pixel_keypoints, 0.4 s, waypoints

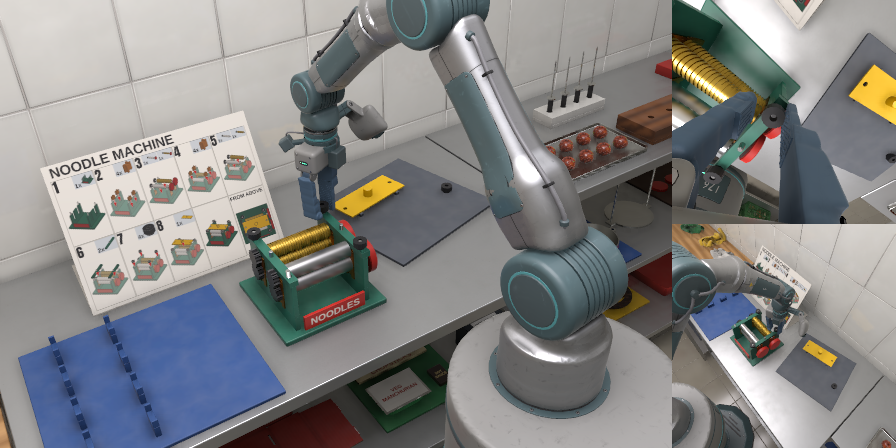R -20 -40 1430, 5 82 57, 55 -50 67, 34. Base. Camera 928, -5 -82 -57

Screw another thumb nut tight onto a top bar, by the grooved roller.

R482388501485478500487454505 B500500500
